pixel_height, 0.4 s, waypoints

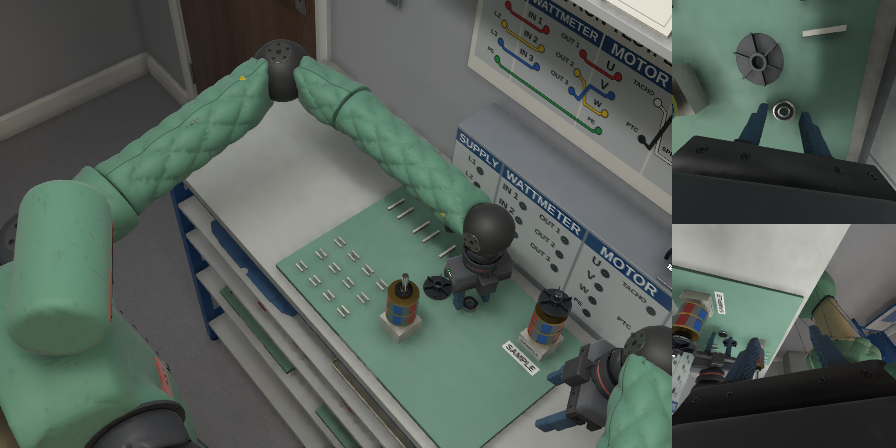R 310 1035 493, -42 89 17, -38 0 -93, 68. L 248 1207 783, 0 100 0, 95 0 31, 44. Camera 1246, 0 78 62, 100 0 0

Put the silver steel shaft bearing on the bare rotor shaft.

R551400211 L469301025
